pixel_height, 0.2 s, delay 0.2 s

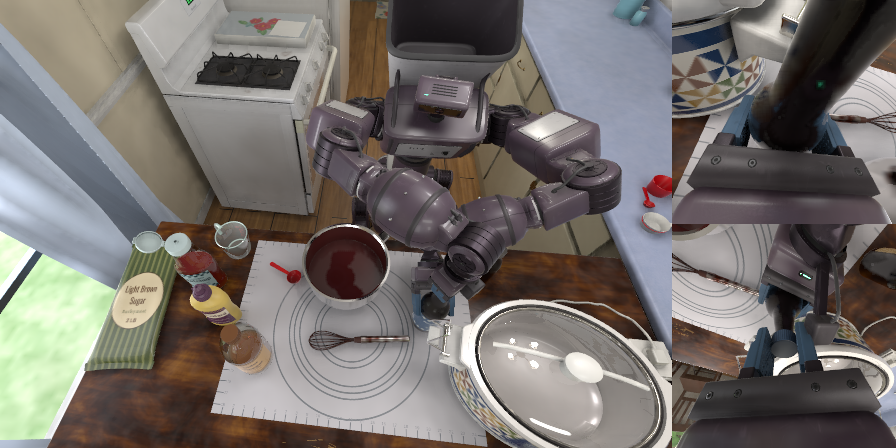R 220 632 257, 0 100 1, 82 0 57, 29. L 220 759 253, -2 45 -89, -100 -2 2, 67. Camera 861, -2 83 56, 100 2 0

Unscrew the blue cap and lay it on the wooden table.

R446288229499403499471 L432308102499500499490
